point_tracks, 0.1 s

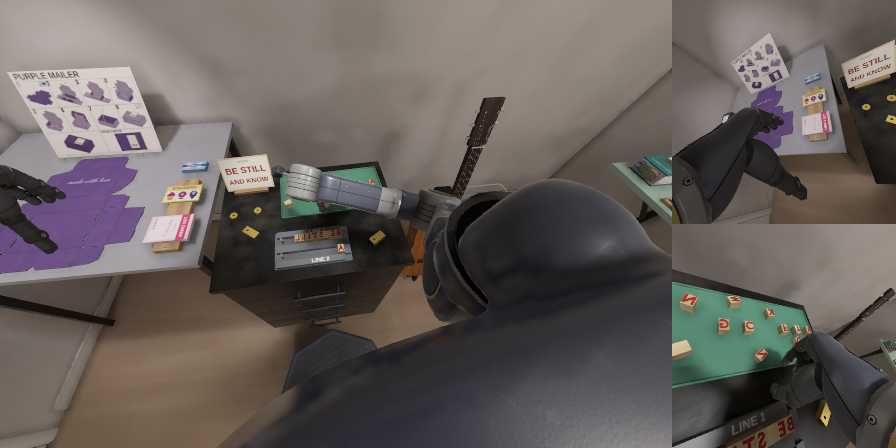R -23 -59 699, 0 55 83, 50 -72 48, 18, tips 15 24 125, 15 70 125, 6 43 74, -10 40 66, -22 39 59. L -470 -9 369, 0 54 84, 51 72 -47, 96, tips 15 12 123, 21 -106 124, 4 -106 125, -13 -107 122, -28 -104 102. Base. Head -31 57. Camera 1447, 0 -54 -84
0: (326.2, 176.1, 0.599)
1: (324.3, 208.2, 0.690)
2: (330.6, 199.9, 0.708)
3: (0.015, 0.024, 0.125)
4: (0.015, 0.070, 0.125)
5: (0.006, 0.043, 0.074)
6: (-0.010, 0.040, 0.066)
7: (-0.022, 0.039, 0.059)
10: (-58.3, 160.9, 0.268)
11: (45.8, 244.6, 0.341)
12: (52.1, 194.1, 0.396)
13: (0.015, 0.012, 0.123)
14: (0.021, -0.106, 0.124)
15: (0.004, -0.106, 0.125)
16: (-0.013, -0.107, 0.122)
17: (-0.028, -0.104, 0.102)
base: (0.000, 0.000, 0.000)
head: (-0.534, 0.996)

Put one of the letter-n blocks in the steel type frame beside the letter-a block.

0: (323.0, 168.6, 0.624)
1: (320.7, 199.9, 0.717)
2: (328.5, 193.0, 0.733)
7: (-0.022, 0.039, 0.060)
10: (-58.1, 161.0, 0.268)
11: (45.9, 244.7, 0.341)
12: (52.1, 194.3, 0.396)
